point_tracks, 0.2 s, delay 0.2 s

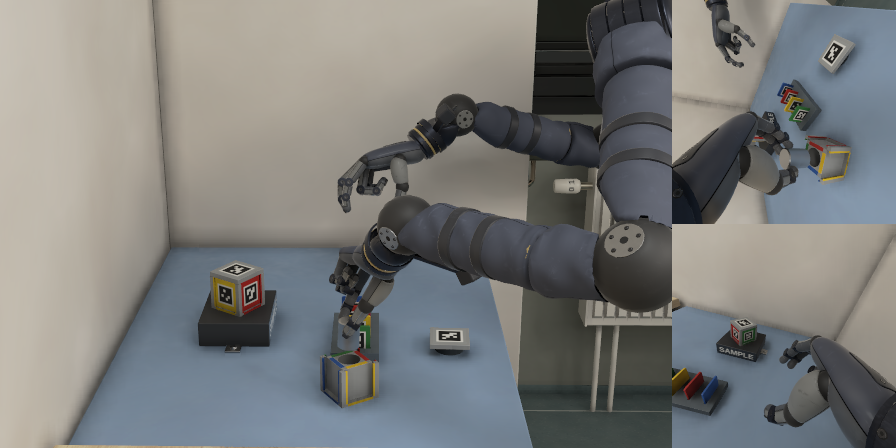R 57 -24 1745, -24 96 -10, -97 -24 8, 63, tips 15 8 124, 23 86 125, 6 86 125, -10 40 66, -21 39 60. L 19 134 1423, -44 83 33, -6 34 -94, 23, tips 16 -27 124, 24 -66 125, 6 -65 125, -10 -42 56, -22 -42 51. Camera 718, -1 -94 -34
0: (386.1, 140.3, 1.757)
1: (393.1, 214.3, 1.741)
2: (345.2, 202.7, 1.748)
3: (0.015, 0.008, 0.124)
4: (0.023, 0.086, 0.125)
5: (0.006, 0.086, 0.125)
6: (-0.010, 0.040, 0.066)
7: (-0.021, 0.039, 0.060)
10: (389.4, 248.7, 1.384)
11: (348.3, 327.7, 1.403)
12: (349.7, 314.2, 1.444)
13: (0.016, -0.027, 0.124)
14: (0.024, -0.066, 0.125)
15: (0.006, -0.065, 0.125)
16: (-0.010, -0.042, 0.056)
17: (-0.022, -0.042, 0.051)

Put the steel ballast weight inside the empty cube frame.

0: (385.6, 140.6, 1.758)
1: (392.6, 214.6, 1.742)
2: (344.6, 203.0, 1.749)
3: (0.016, 0.008, 0.125)
10: (389.5, 253.0, 1.386)
11: (348.9, 329.6, 1.412)
12: (349.8, 320.7, 1.439)
13: (0.017, -0.043, 0.120)
14: (0.023, -0.058, 0.123)
15: (0.006, -0.058, 0.123)
16: (-0.010, -0.042, 0.057)
17: (-0.021, -0.042, 0.050)
